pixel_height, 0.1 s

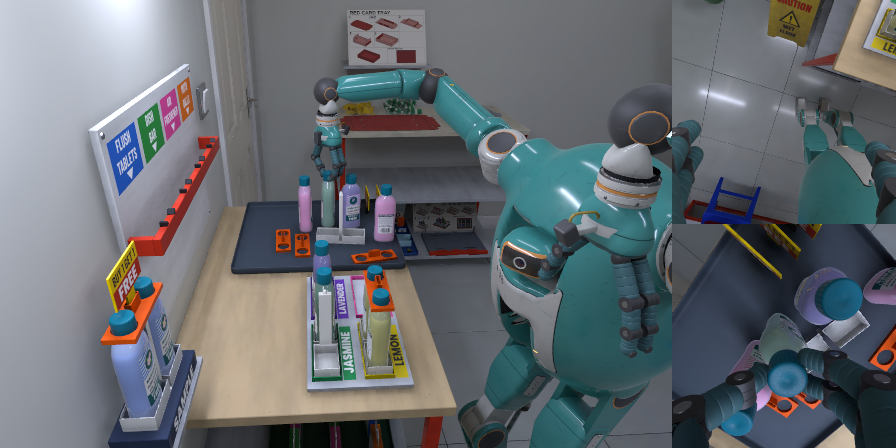R -23 494 1223, 0 100 0, 73 0 -68, 20, tips 0 -18 144, 12 19 146, -12 19 146. L 319 360 458, 0 100 0, -31 0 95, 126, tips 0 75 145, 12 -74 147, -12 -74 147. Base. Camera 676, 0 47 88, 100 0 0

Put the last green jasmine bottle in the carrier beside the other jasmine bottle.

R327159226500500501485t500525488i500479492m500480491 L587302316 B500500500
